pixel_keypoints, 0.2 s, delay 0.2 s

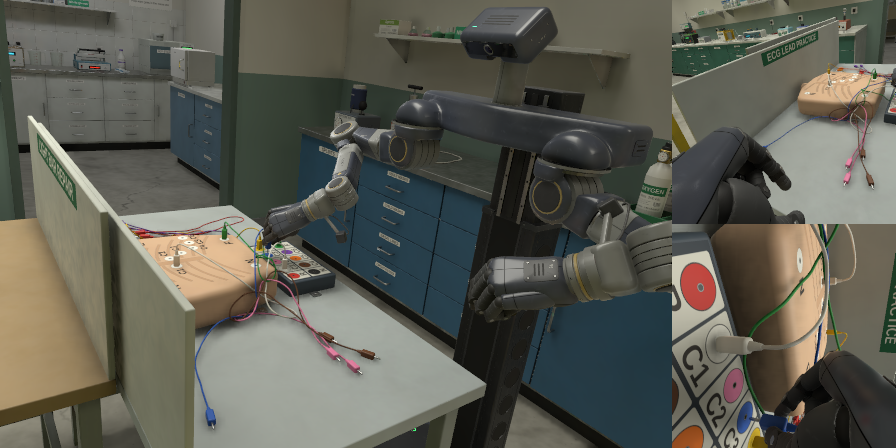R -175 46 1373, -55 45 70, -73 14 -66, 2, tips 17 35 124, 16 58 125, 7 45 62, -10 43 56, -22 42 51. L 218 118 742, -22 62 75, 95 31 2, 11, tips 15 -28 125, 15 -65 126, 7 -43 74, -10 -41 66, -21 -39 60. Base. Camera 590, 10 -94 -33

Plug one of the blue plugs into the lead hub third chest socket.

R455499502435529500431530504t501509497i501491497m500500500r500500500l500500500 L692551500662627500639615500t500499500i500500500m500500500r500500500l499500500 B500500500
